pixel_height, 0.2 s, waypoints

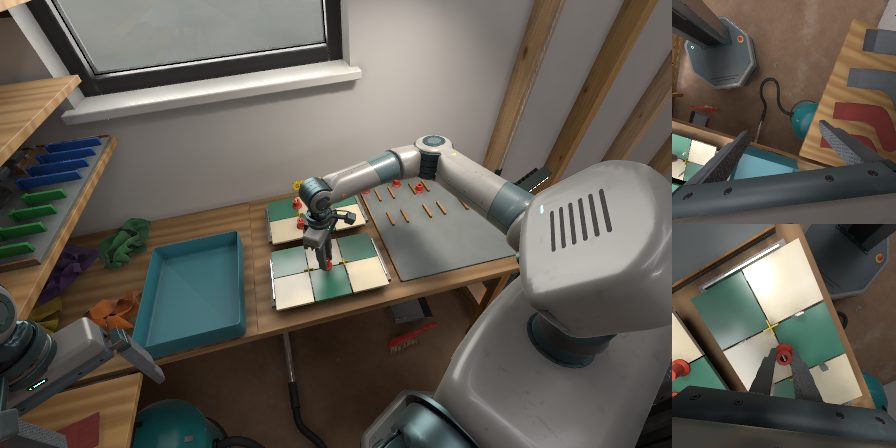R -78 742 589, 0 100 0, -37 0 -93, 27. L -372 502 137, 0 100 0, -76 0 -65, 128. Base. Camera 817, -4 70 71, 100 6 0

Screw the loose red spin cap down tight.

R325260074500575500496 L109405315
